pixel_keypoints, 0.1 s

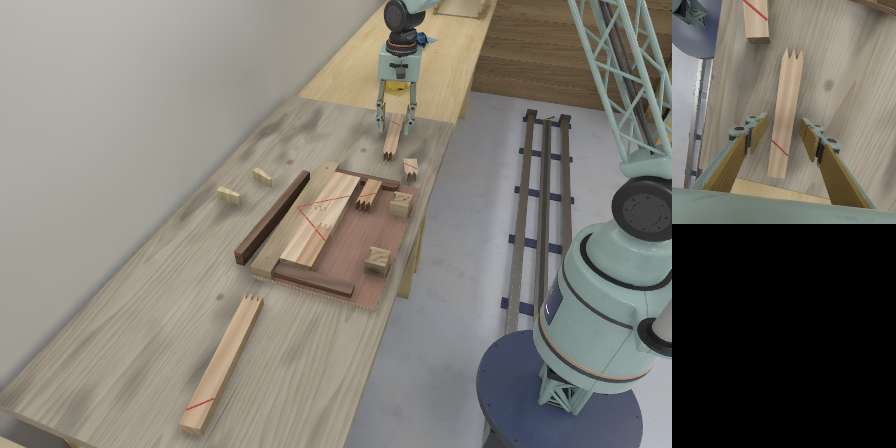R 186 -315 1472, 0 75 66, -98 -14 16, 65. Base. Camera 786, 0 -75 -66

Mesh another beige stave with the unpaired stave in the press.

R560303505570358504544354504 B500500500
